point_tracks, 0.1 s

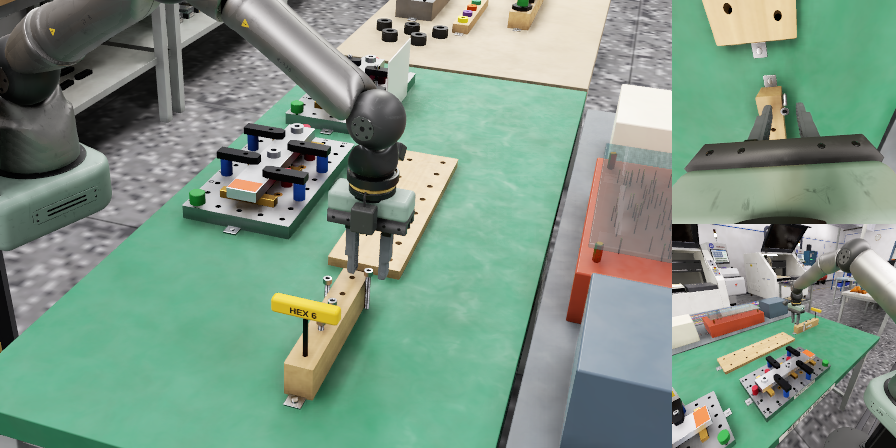R 45 59 1213, -3 87 50, 95 18 -27, 34. Base. Camera 1547, 3 -87 -50
0: (371.0, 189.7, 1.153)
1: (348.8, 261.3, 1.220)
2: (385.3, 268.8, 1.205)
base: (0.000, 0.000, 0.000)

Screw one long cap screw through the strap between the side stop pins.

0: (371.8, 189.7, 1.153)
1: (360.9, 263.7, 1.215)
2: (374.5, 266.5, 1.210)
